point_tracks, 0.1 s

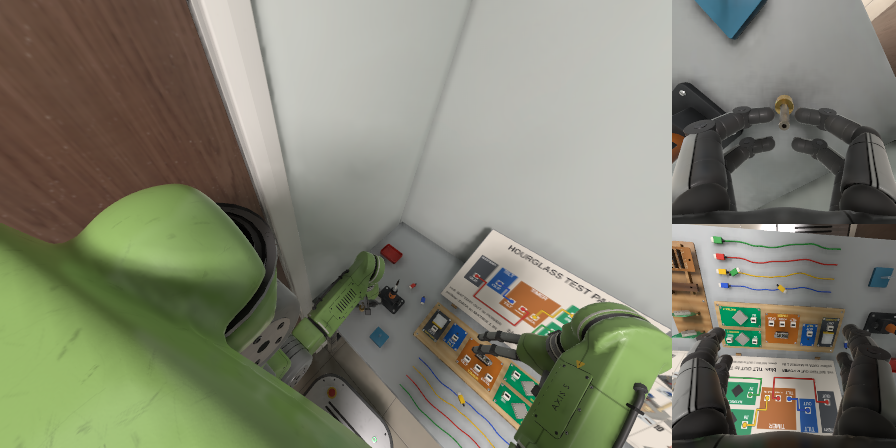R 397 321 518, 0 64 77, -75 -51 43, 126, tips 18 -74 147, 18 74 147, -18 74 147, -18 -74 147. L 94 282 843, 1 64 77, -100 2 0, 19, tips 19 18 131, 18 -18 130, -18 -17 130, -18 17 130. Base. Camera 838, 0 -64 -77
0: (551.0, 355.7, 0.426)
1: (549.9, 393.4, 0.487)
2: (479.5, 342.7, 0.549)
3: (0.018, -0.074, 0.147)
4: (0.018, 0.074, 0.147)
5: (-0.018, 0.074, 0.147)
6: (-0.018, -0.074, 0.147)
10: (363.5, 286.3, 0.750)
11: (355.4, 300.5, 0.843)
12: (366.2, 300.2, 0.843)
13: (0.019, 0.018, 0.131)
14: (0.018, -0.018, 0.130)
15: (-0.018, -0.017, 0.130)
16: (-0.018, 0.017, 0.130)
base: (0.000, 0.000, 0.000)

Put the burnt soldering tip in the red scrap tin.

0: (550.9, 355.7, 0.426)
1: (549.9, 393.4, 0.486)
2: (479.5, 342.8, 0.549)
10: (363.8, 285.5, 0.745)
11: (355.7, 299.9, 0.838)
12: (366.5, 299.6, 0.838)
15: (-0.018, -0.018, 0.131)
16: (-0.018, 0.017, 0.131)
